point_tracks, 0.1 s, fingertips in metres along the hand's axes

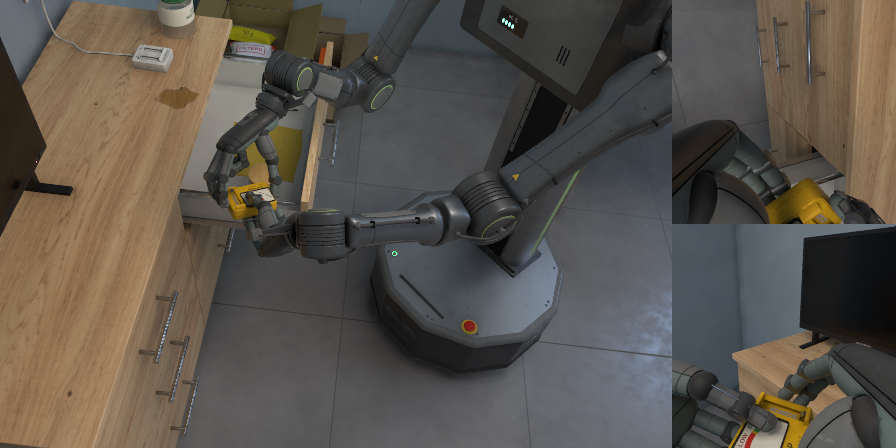R -167 -58 1213, 5 96 28, -86 19 -47, 88, tips 20 4 148, 28 110 149, 7 109 149, -12 51 67, -26 50 61. L -162 -34 1200, -48 -63 60, 17 -75 -64, 20, tips 19 -36 148, 24 -75 149, 4 -74 149, -15 -73 144, -33 -72 130. Camera 1863, 7 -60 -80
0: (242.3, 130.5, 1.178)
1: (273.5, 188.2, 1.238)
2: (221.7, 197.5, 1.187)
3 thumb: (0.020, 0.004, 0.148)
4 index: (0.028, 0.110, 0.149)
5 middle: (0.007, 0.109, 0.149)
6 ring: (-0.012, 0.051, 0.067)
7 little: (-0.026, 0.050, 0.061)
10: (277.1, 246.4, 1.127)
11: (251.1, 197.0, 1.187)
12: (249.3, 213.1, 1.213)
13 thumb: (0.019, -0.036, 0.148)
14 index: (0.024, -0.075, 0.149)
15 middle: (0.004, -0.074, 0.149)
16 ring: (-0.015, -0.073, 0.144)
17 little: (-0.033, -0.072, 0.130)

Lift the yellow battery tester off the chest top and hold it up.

0: (240.4, 127.5, 1.183)
1: (273.0, 185.0, 1.244)
2: (218.1, 194.5, 1.190)
3 thumb: (0.019, -0.001, 0.148)
4 index: (0.028, 0.114, 0.149)
5 middle: (0.007, 0.114, 0.149)
6 ring: (-0.012, 0.051, 0.068)
7 little: (-0.026, 0.050, 0.062)
10: (277.2, 246.7, 1.127)
11: (250.8, 200.2, 1.191)
12: (249.7, 210.4, 1.208)
13 thumb: (0.019, -0.062, 0.139)
14 index: (0.024, -0.058, 0.144)
15 middle: (0.005, -0.066, 0.146)
16 ring: (-0.015, -0.070, 0.143)
